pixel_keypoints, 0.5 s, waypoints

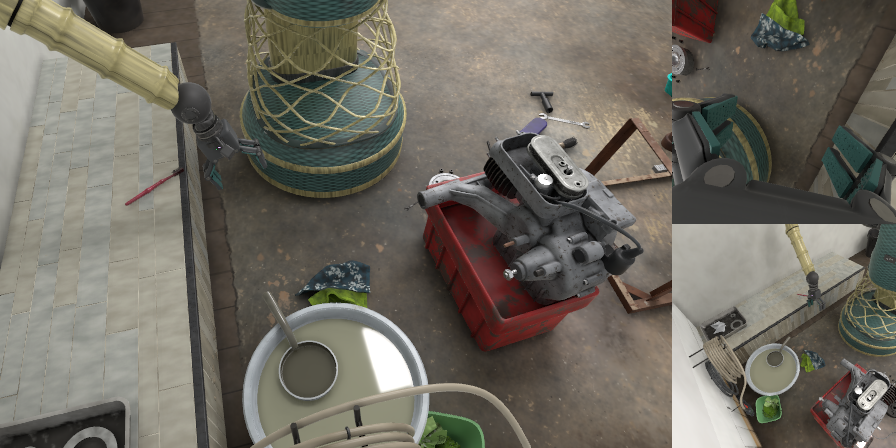R -238 -130 1165, 32 56 77, -90 42 7, 112. Camera 1193, 0 -59 -81

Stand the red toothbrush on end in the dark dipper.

R365363553399423546347416542
